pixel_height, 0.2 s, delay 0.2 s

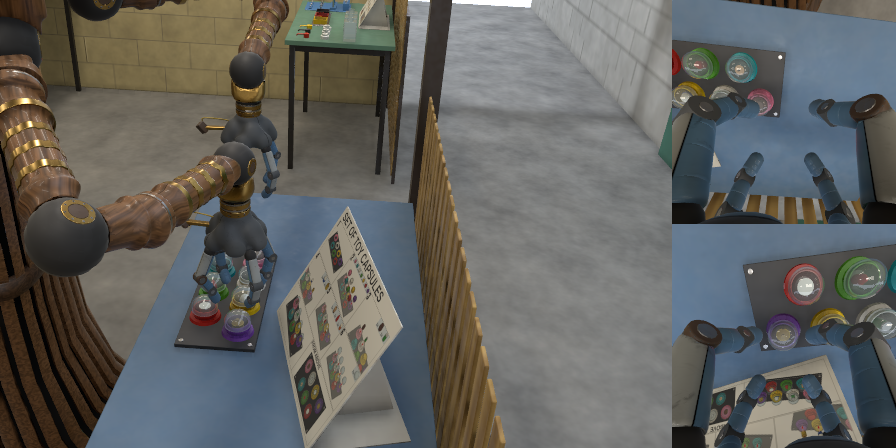R -167 827 1198, 0 100 0, 81 0 58, 80, tips 0 -50 179, 50 0 179, 0 50 179, -49 0 179. L -175 746 1528, 0 100 0, -74 0 67, 90, tips 0 55 179, 54 0 179, 0 -54 179, -54 0 179. Base. Camera 950, 2 49 87, 100 -5 0

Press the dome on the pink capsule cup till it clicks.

R236287123500500500499t500500500i500500500m500500500r500500500 L248176214500500500501t500500500i500500500m500500500r500500500 B500500500
